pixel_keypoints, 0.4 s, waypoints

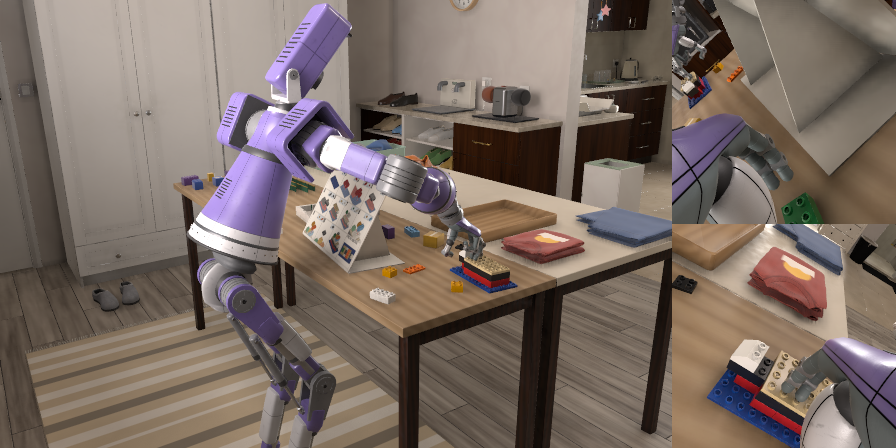R 352 94 1748, -8 94 34, 91 -7 40, 64, tips 16 16 107, 21 96 126, 4 94 122, -10 41 66. L 91 -48 2302, 3 95 30, -19 -29 94, 46, tips 15 -17 124, 23 -78 125, 6 -78 125, -10 -41 66. Base. Camera 1498, -3 -95 -30

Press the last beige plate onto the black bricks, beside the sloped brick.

R626492507606554499633551502t500500500i500505498m501495504r500500500 L523433500521476502526484498t500500500i500500500r500500499 B500501500
